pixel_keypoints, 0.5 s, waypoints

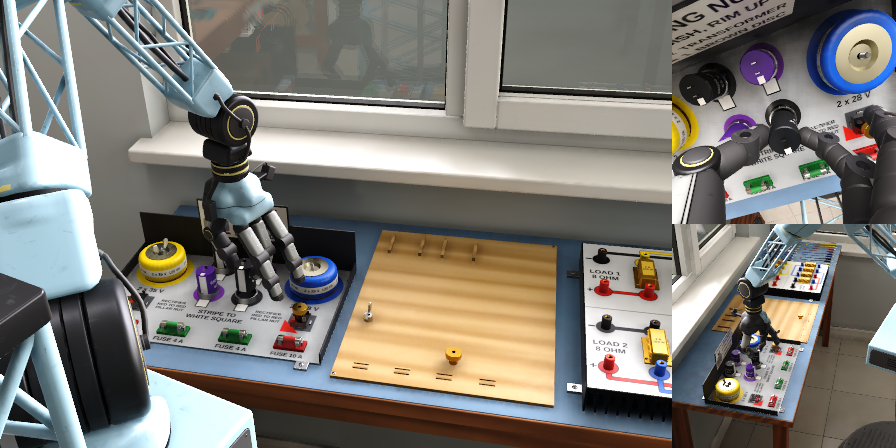R -159 69 1380, 5 85 52, 80 27 -53, 27, tips 0 -26 175, 30 95 176, 0 25 177, -30 98 176. Base. Camera 841, -4 -85 -52

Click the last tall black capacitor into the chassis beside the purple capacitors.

R398473502400557499414565505t500536481i500499500m500444464r500500500 B500500500
